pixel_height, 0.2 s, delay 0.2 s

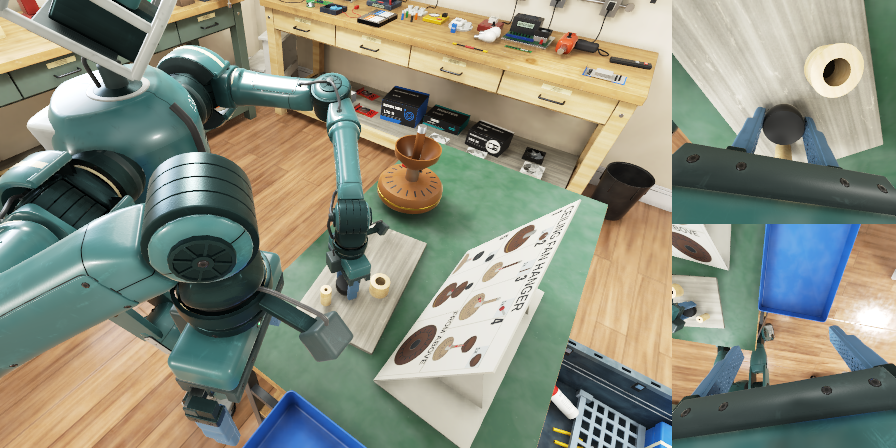R -76 365 159, 0 100 0, -20 0 -98, 110. L 39 687 492, 0 100 -1, 39 -1 -92, 47. Base. Camera 717, 2 71 70, 100 -2 0

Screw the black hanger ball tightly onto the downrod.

R250367352 L346279047500500500490 B500500500
